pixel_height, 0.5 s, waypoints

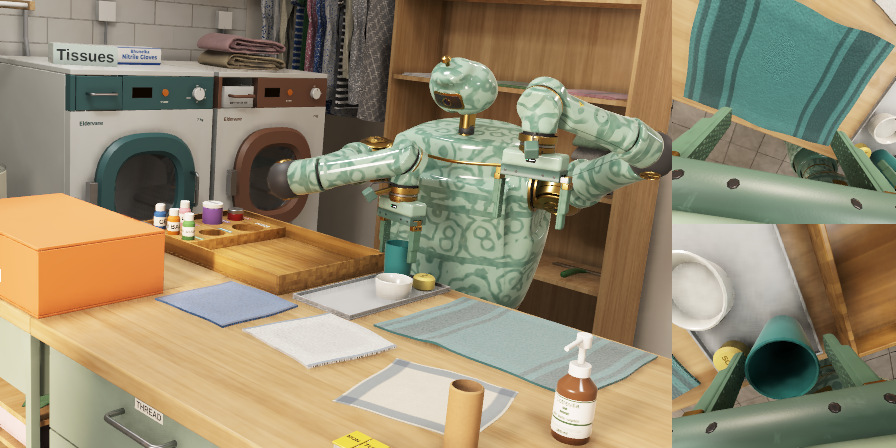R 174 475 1836, 0 100 0, -60 0 80, 84. L 378 310 1528, 0 100 -1, -84 1 54, 110. Base. Camera 545, 2 22 97, 100 -8 0

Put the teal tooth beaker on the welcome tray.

R397251069500500500494 L527216234 B500500500
